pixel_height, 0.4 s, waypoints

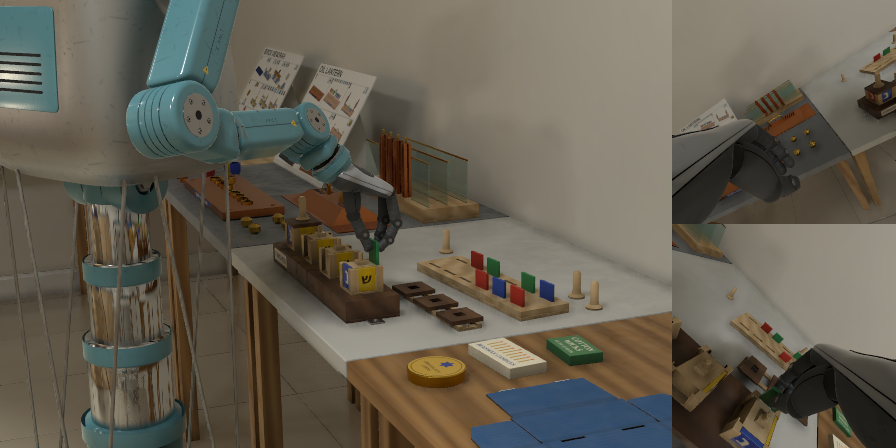R 45 443 1714, 6 100 -1, 94 -6 33, 0, tips 15 40 125, 22 55 125, 4 55 125. L -373 336 2196, 12 99 -9, -85 5 -52, 12, tips 15 -33 124, 21 -60 126, 4 -61 125. Base. Camera 553, -1 23 97, 100 3 0

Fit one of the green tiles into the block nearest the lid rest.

R372244107500500500499t501512495i499492497m500497498 L152134218500500500499t500501500i500499500m499501500 B500500500
